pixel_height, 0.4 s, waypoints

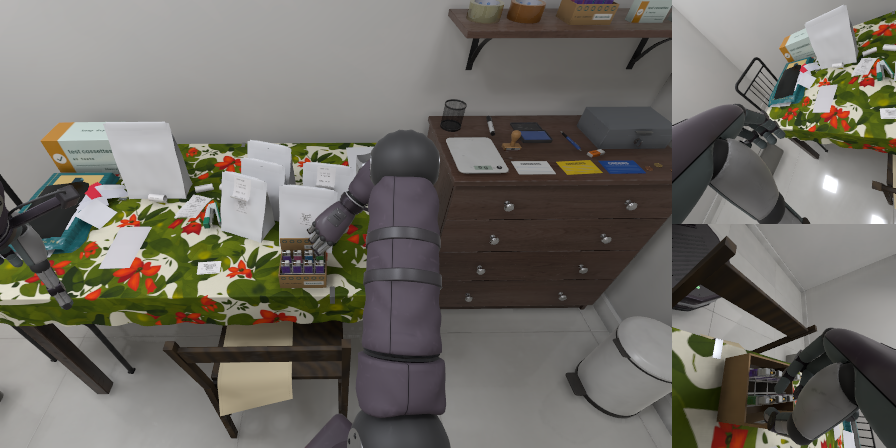R -37 736 666, -38 89 24, -55 0 -84, 7, tips 15 24 140, 16 58 141, 7 35 80, -9 32 70, -22 32 63. L -437 447 345, 0 100 0, 72 0 -70, 114, tips 15 24 137, 21 -109 141, 4 -109 141, -13 -110 136, -28 -111 118. Camera 837, 0 70 72, 100 0 0

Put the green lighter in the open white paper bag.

R321250087500501501499t500500500i500500500m500500499r500500499l500500499 L049276389500500500500
